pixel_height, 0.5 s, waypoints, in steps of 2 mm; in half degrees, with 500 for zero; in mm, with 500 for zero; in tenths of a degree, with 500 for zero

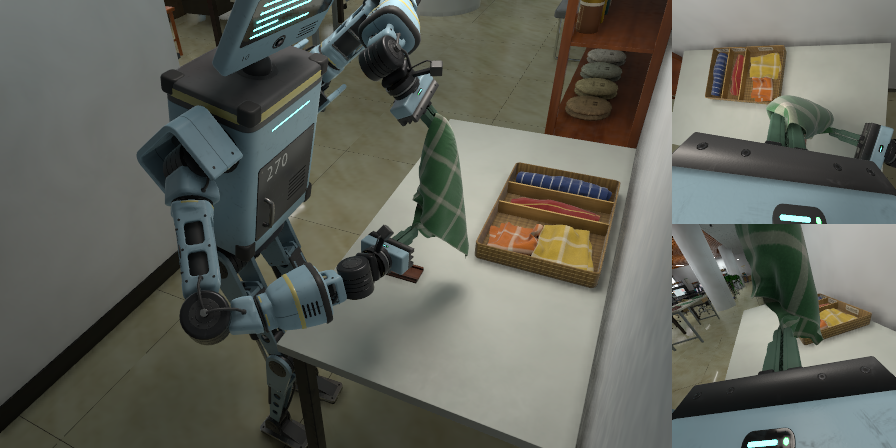R 122 788 1002, 64 7 76, 77 -1 -64, 2. L 191 568 1081, 61 79 -3, -50 36 -79, 2. Base. Camera 1825, -4 60 80, 100 7 0

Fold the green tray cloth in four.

R400243524485493507498 L430141616505536496498 B500500500
